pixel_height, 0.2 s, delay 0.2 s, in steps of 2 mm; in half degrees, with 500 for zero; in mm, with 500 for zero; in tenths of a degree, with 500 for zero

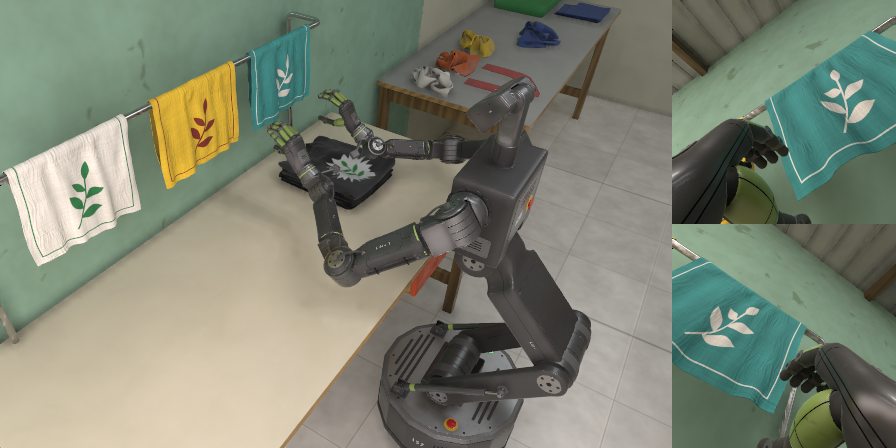R -18 890 1705, -89 -1 45, 1 -100 0, 66, tips 15 6 124, 21 87 126, 4 87 125, -13 87 122, -28 90 109. L -153 887 1501, -78 -2 63, -1 100 1, 66, tips 15 -7 124, 21 -87 126, 4 -88 125, -12 -88 121, -28 -89 109. Base. Camera 1968, 2 63 77, 100 -3 0

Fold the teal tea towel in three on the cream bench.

R319101547515500528501i500500500m500500500r500500500l500499500 L273130548520500525501t500500500i500500500m500500500r500500500l500499500 B500500500
